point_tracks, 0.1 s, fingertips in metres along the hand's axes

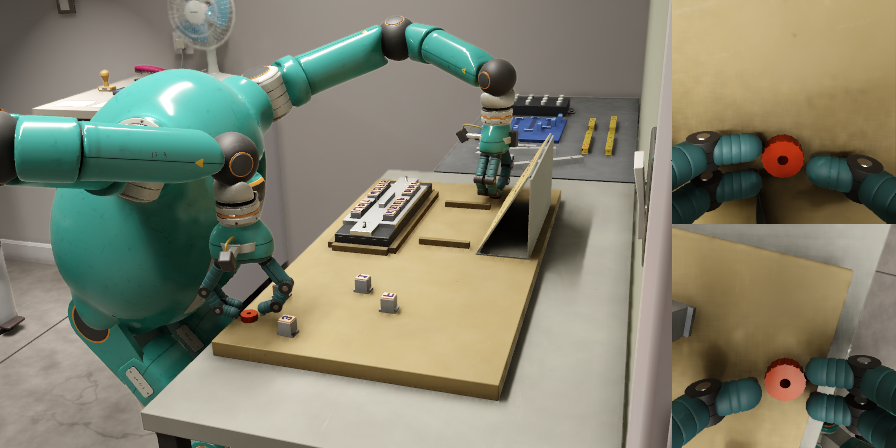R -125 131 1100, 6 93 36, -99 2 11, 25, tips 0 -22 129, 12 20 131, -12 20 131. L 325 -62 1539, 6 93 35, 55 -32 77, 25, tips 0 21 129, 12 -20 131, -12 -20 130. Base. Camera 539, -6 -93 -36
0: (240.1, 236.7, 1.057)
1: (263.8, 312.9, 1.098)
2: (233.7, 313.1, 1.103)
3 thumb: (0.000, -0.022, 0.129)
4 index: (0.012, 0.020, 0.131)
5 middle: (-0.012, 0.020, 0.131)
10: (495.7, 134.8, 1.497)
11: (499.4, 189.2, 1.556)
12: (490.8, 195.7, 1.521)
13 thumb: (0.000, 0.021, 0.129)
14 index: (0.012, -0.020, 0.131)
15 middle: (-0.012, -0.020, 0.130)
base: (0.000, 0.000, 0.000)

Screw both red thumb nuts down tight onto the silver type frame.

0: (240.4, 240.3, 1.059)
1: (264.1, 316.2, 1.100)
2: (234.0, 316.4, 1.105)
3 thumb: (0.000, -0.021, 0.129)
5 middle: (-0.012, 0.021, 0.131)
10: (495.2, 137.2, 1.499)
11: (498.9, 191.5, 1.558)
12: (490.3, 198.0, 1.524)
14 index: (0.012, -0.020, 0.130)
